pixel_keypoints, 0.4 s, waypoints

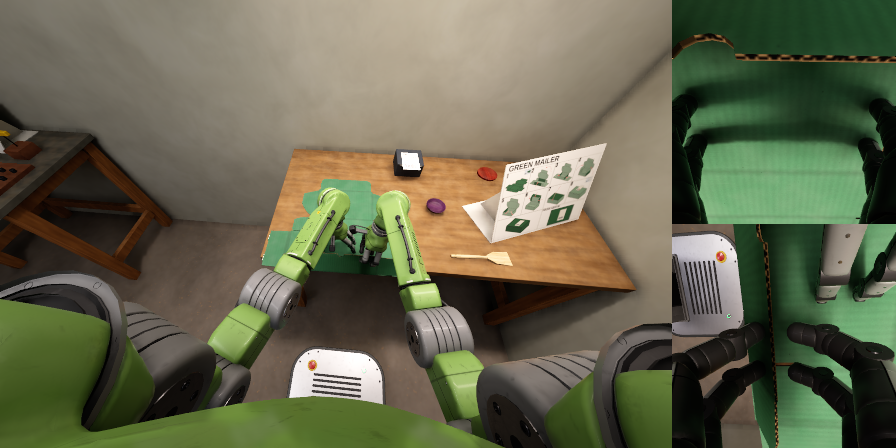R 106 108 784, -18 61 77, 10 -77 63, 16, tips 18 -22 144, 18 10 142, -18 11 141, -18 -24 146. L -7 80 855, 0 55 83, -100 -7 5, 126, tips 19 74 146, 18 -75 146, -18 -75 147, -18 74 147. Base. Camera 765, 0 -57 -82

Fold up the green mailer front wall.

R541513512529552502529536512t500494500i500507501m500507501r500500498 L497509517479533515514537514t499494503i500505502m500501500r500495502 B500500500
